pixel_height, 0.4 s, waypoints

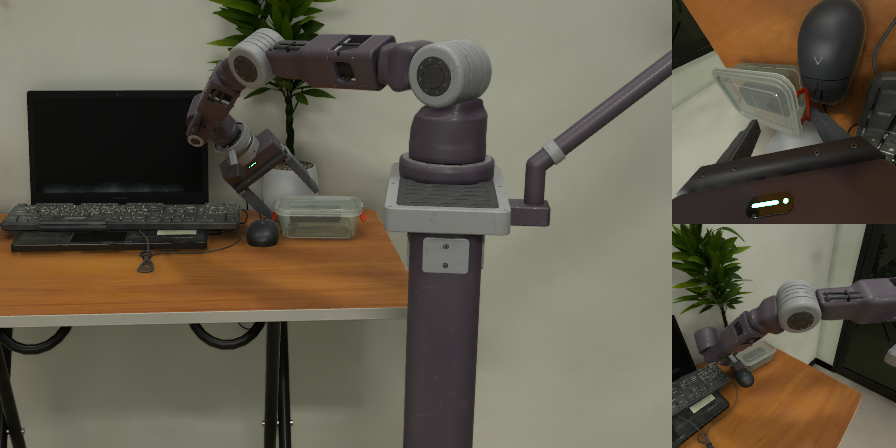R -76 505 1993, 55 71 44, -79 61 1, 85. Camera 558, 0 27 96, 100 -1 0

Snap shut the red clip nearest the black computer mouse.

R288192067500499501500
